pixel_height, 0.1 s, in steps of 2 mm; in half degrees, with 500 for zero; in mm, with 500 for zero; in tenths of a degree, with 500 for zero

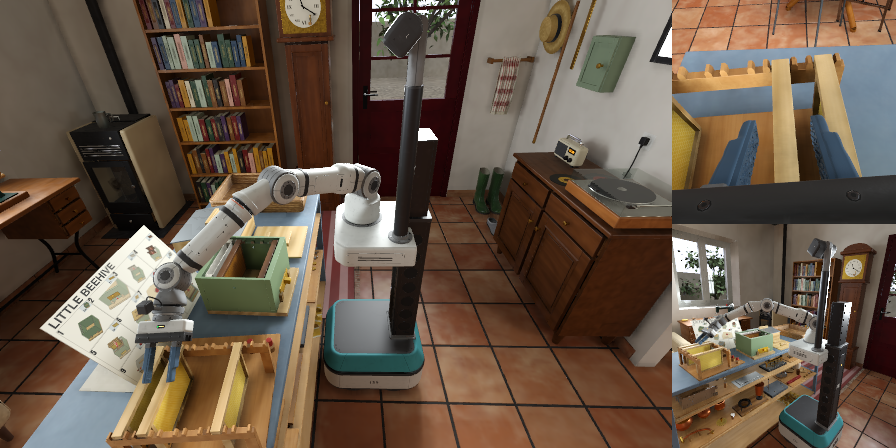R -423 662 401, 3 58 -82, -100 0 -4, 42. Base. Camera 1647, -2 55 84, 100 4 0

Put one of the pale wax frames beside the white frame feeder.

R161380484
